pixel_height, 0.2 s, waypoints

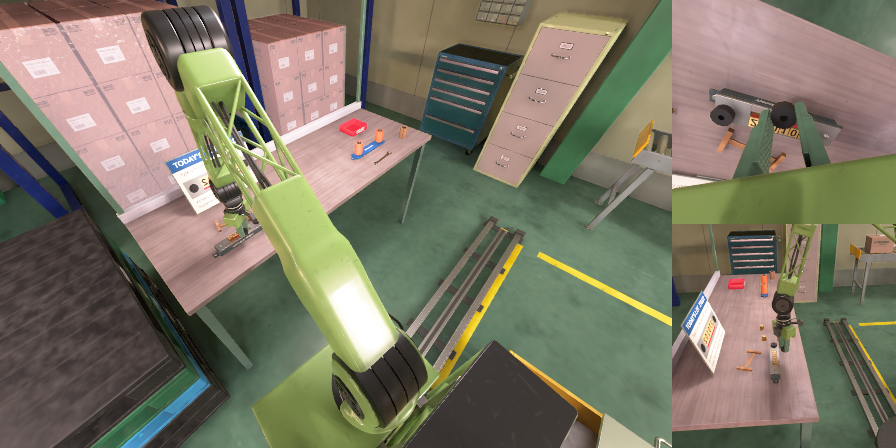R -374 814 707, 0 100 0, -18 0 -98, 28. Base. Camera 886, 0 73 68, 100 0 0

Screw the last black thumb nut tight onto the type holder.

R236233074500482501490 B500500500
